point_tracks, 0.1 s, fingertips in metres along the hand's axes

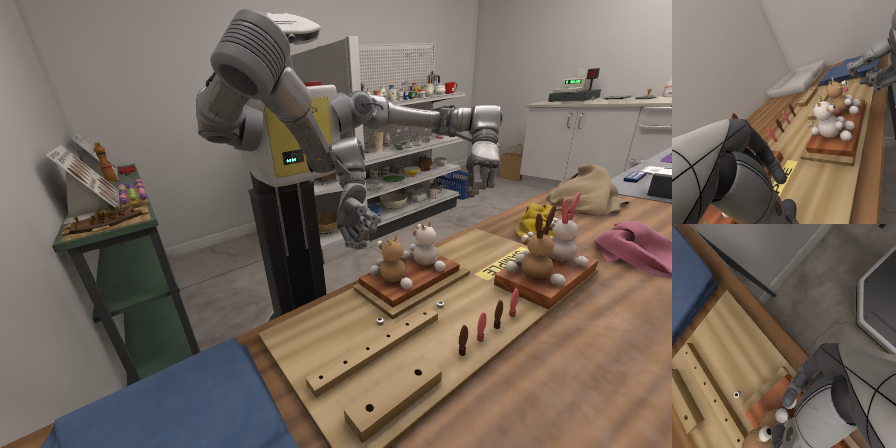R 76 32 710, 52 60 -61, -45 79 41, 12, tips 16 31 122, 18 71 124, 7 47 80, -11 43 71. L 363 -78 849, -12 96 25, 19 -23 95, 9, tips 17 -33 122, 18 -69 124, 7 -47 80, -11 -43 71. Base. Camera 441, -9 -91 -39
0: (340.7, 206.5, 0.783)
1: (372.3, 231.6, 0.704)
2: (365.3, 242.5, 0.717)
3 thumb: (0.016, 0.031, 0.122)
4 index: (0.018, 0.071, 0.124)
5 middle: (0.007, 0.047, 0.080)
6 ring: (-0.011, 0.043, 0.071)
10: (481.0, 148.4, 0.818)
11: (469.1, 193.3, 0.863)
12: (471.5, 194.8, 0.835)
13 thumb: (0.017, -0.033, 0.122)
14 index: (0.018, -0.069, 0.124)
15 middle: (0.007, -0.047, 0.080)
16 ring: (-0.011, -0.043, 0.071)
base: (0.000, 0.000, 0.000)

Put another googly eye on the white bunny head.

0: (340.5, 203.6, 0.774)
1: (371.5, 231.5, 0.699)
2: (365.5, 241.9, 0.716)
3 thumb: (0.017, 0.031, 0.122)
10: (481.1, 148.5, 0.819)
11: (469.2, 193.3, 0.863)
12: (471.5, 194.8, 0.835)
13 thumb: (0.016, -0.032, 0.122)
14 index: (0.018, -0.068, 0.124)
15 middle: (0.006, -0.047, 0.080)
